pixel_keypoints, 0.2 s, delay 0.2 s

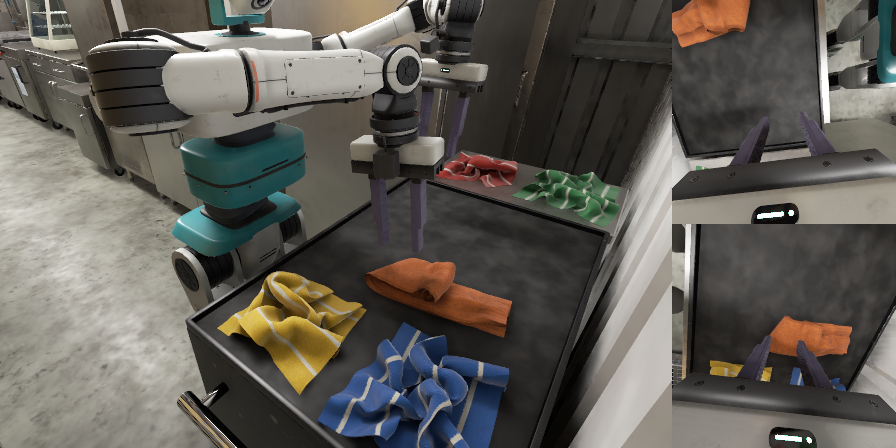R 105 25 607, 12 88 45, 84 15 -51, 48. L 211 -163 784, -6 88 47, -79 -33 52, 57. Base. Camera 1382, 0 -85 -53

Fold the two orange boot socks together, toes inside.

R549433535535528532574538529 L609295500 B500500500
